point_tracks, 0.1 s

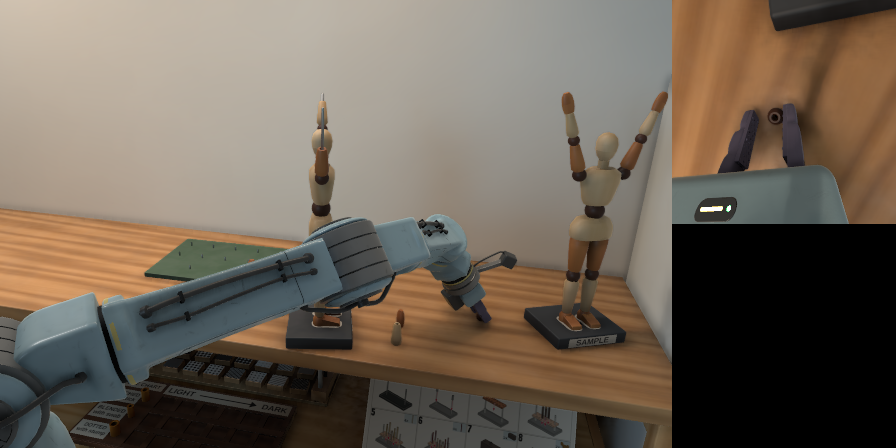R 283 174 1070, 53 73 43, 28 33 -90, 30. Camera 541, 2 -94 -34
0: (454.8, 270.4, 1.019)
1: (475.8, 307.5, 1.093)
2: (489.3, 320.0, 1.048)

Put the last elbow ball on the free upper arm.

0: (454.3, 270.5, 1.019)
1: (475.4, 307.6, 1.094)
2: (488.9, 320.0, 1.049)
